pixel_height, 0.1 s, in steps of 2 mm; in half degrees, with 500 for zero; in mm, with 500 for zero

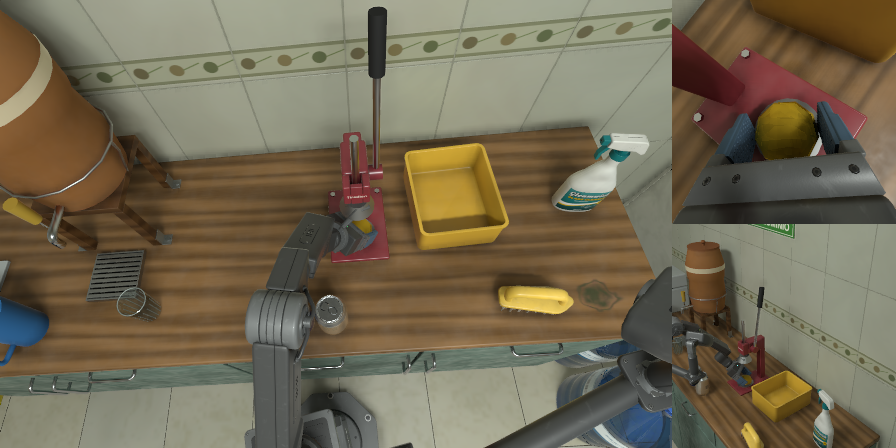R -4 885 432, 52 67 53, 71 0 -71, 75. Camera 1809, -6 89 45, 100 7 0

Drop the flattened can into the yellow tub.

R358226462500500500492
